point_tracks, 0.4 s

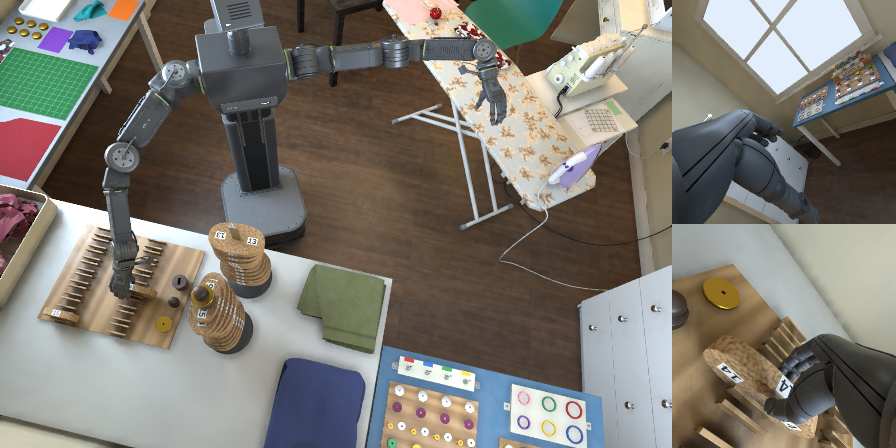R -726 225 1479, -19 29 94, -23 92 -33, 27, tips 13 20 105, 18 59 106, 4 59 105, -11 60 103, -23 61 91. L 503 -368 1407, 2 66 75, -35 -70 63, 81, tips 13 10 103, 18 -89 104, 3 -90 105, -11 -90 102, -24 -88 86. Base. Camera 1569, 8 -42 -90
0: (119.6, 281.3, 1.367)
1: (132.2, 280.4, 1.487)
2: (127.0, 293.2, 1.472)
3: (0.013, 0.020, 0.105)
4: (0.018, 0.059, 0.106)
5: (0.004, 0.059, 0.105)
6: (-0.011, 0.060, 0.103)
7: (-0.023, 0.061, 0.091)
10: (494.0, 81.0, 1.317)
11: (476.3, 105.8, 1.439)
12: (493.5, 121.8, 1.376)
13: (0.013, 0.010, 0.103)
14: (0.018, -0.089, 0.104)
15: (0.003, -0.090, 0.105)
16: (-0.011, -0.090, 0.102)
17: (-0.024, -0.088, 0.086)
base: (0.000, 0.000, 0.000)

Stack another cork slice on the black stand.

0: (119.9, 281.5, 1.369)
1: (132.2, 281.2, 1.489)
2: (127.4, 292.8, 1.475)
3: (0.013, 0.023, 0.105)
4: (0.018, 0.055, 0.106)
5: (0.004, 0.057, 0.105)
6: (-0.011, 0.056, 0.103)
7: (-0.023, 0.058, 0.091)
10: (494.0, 81.0, 1.317)
11: (476.3, 105.9, 1.439)
12: (493.4, 121.9, 1.376)
